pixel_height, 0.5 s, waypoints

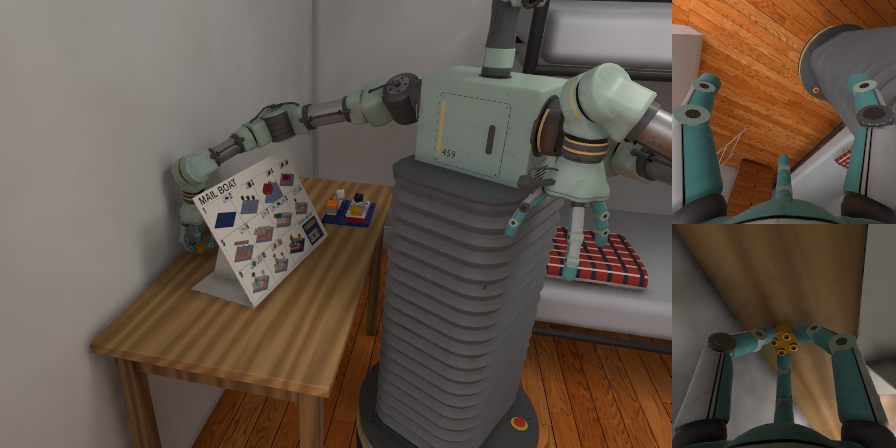R -380 682 1222, -3 100 9, 38 10 -92, 25, tips 0 -20 146, 18 10 146, -18 10 146. L 370 373 686, 0 100 0, -73 0 68, 142, tips 0 82 147, 71 -41 147, -71 -41 147. Base. Camera 714, 1 44 90, 100 -2 0

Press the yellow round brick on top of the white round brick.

R218207118497529500485t500521488i472484481m527484482 L559244341500500500500 B500500500
